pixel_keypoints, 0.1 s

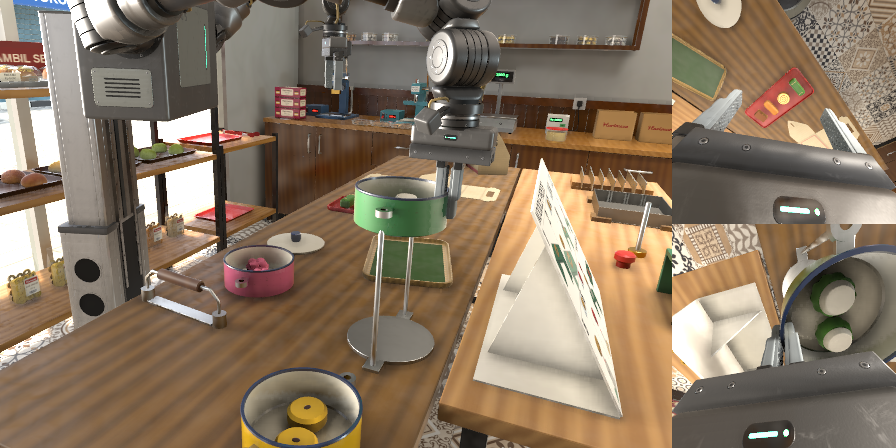R 160 -22 716, -3 95 31, -91 -16 38, 5. L -8 -384 1355, -3 95 31, -21 -31 93, 110. Camera 436, 3 -95 -31

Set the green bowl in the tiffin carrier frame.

R615379512613502513600498510 L497222500
